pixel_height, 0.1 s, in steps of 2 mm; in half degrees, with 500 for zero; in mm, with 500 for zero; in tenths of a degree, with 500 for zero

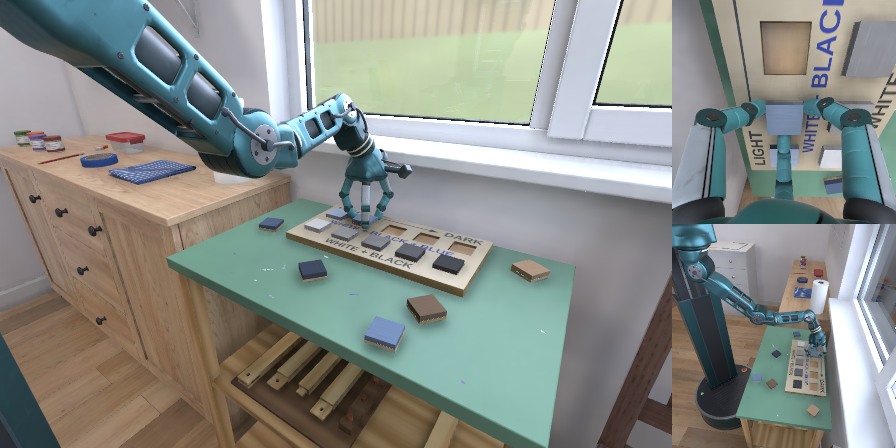R 64 316 739, 0 100 0, -90 0 -43, 48, tips 0 -33 153, 30 17 152, -26 15 152. Base. Camera 1107, -1 41 91, 100 1 0

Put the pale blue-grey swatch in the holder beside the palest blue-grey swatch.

R364216396500500500504t500498500i501501500m497502500 B500500500
